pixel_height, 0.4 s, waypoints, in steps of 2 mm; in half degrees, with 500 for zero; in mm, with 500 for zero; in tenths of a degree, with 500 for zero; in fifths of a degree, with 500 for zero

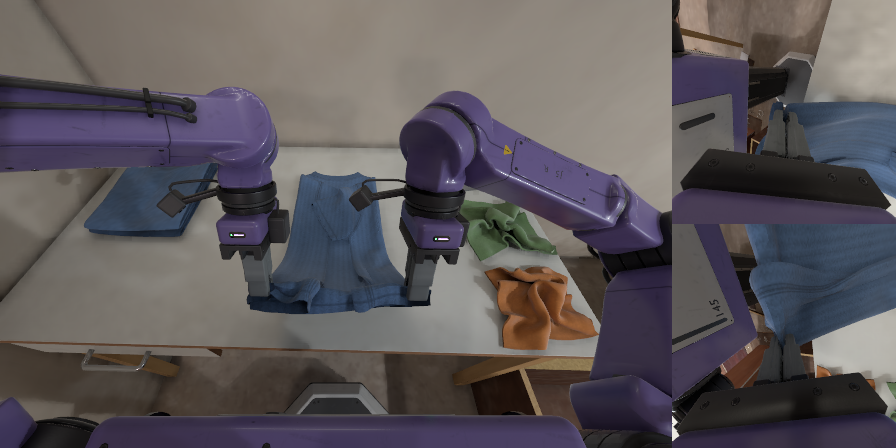R 117 345 154, -1 89 -45, 2 45 89, 8. L -111 344 160, -2 90 -44, 2 44 90, 7. Base. Head 0 52. Camera 1388, 0 78 62, 100 0 0

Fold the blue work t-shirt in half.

R424269546496500500500 L251265547496500500501 B500500500 E500500
